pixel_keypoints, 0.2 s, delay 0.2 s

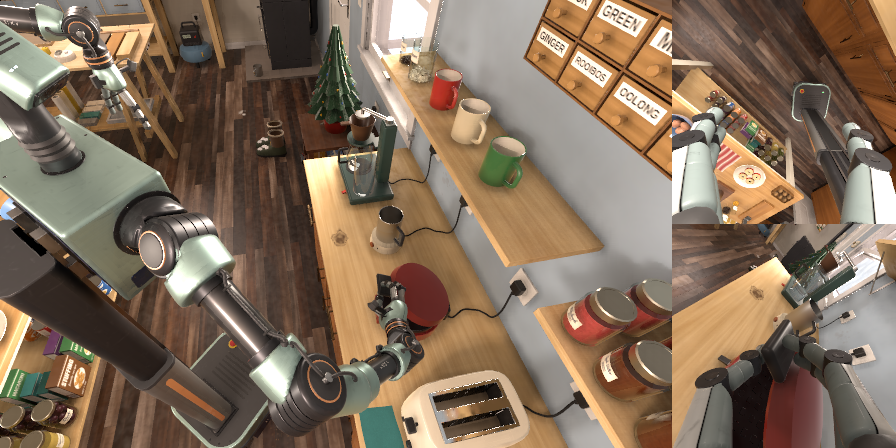R 146 191 969, -5 -47 88, 58 -74 -36, 19, tips 0 -23 147, 12 6 147, -12 18 147. L -595 -312 954, 0 63 77, 83 44 -35, 126, tips 0 75 145, 12 -74 147, -12 -74 147. Camera 1068, 0 -63 -77

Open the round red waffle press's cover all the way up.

R589627434576578429583573435t500509497i500496497m500495499 L273277500
